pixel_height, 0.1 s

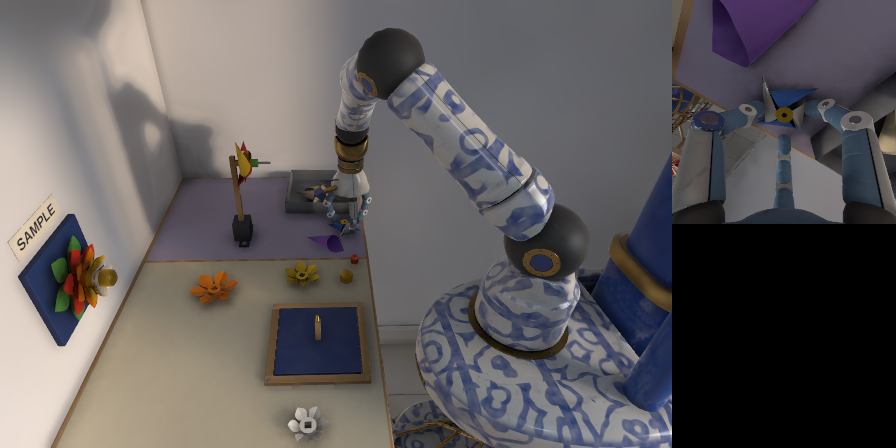R 35 645 885, 0 100 -1, -16 1 99, 49, tips 0 -33 146, 29 17 147, -26 15 146. Base. Camera 660, 0 59 80, 100 0 0

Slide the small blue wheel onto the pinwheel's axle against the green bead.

R348220014500500500483t500504499i494496499m504498499 B500500500
